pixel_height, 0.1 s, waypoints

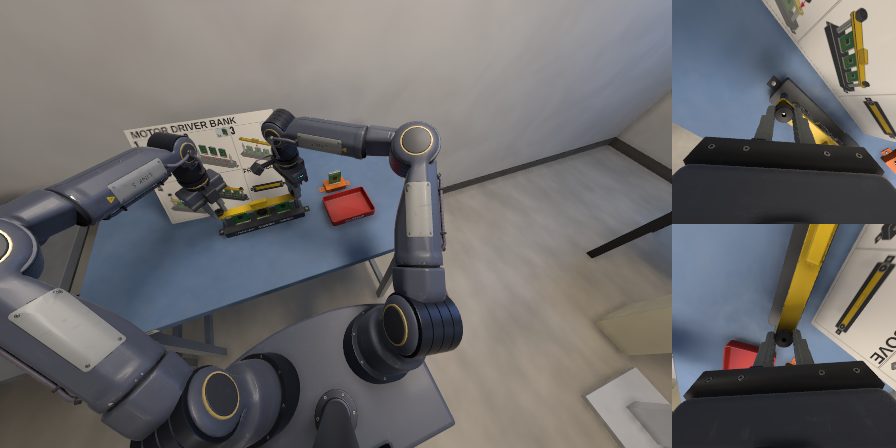R -133 542 488, 0 100 0, -68 0 74, 24. L -355 541 408, 0 100 0, 54 0 84, 24. Base. Camera 646, 0 83 56, 100 0 0

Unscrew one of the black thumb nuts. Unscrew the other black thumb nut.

R293191104500446501476 L217211105500452500476 B500500500
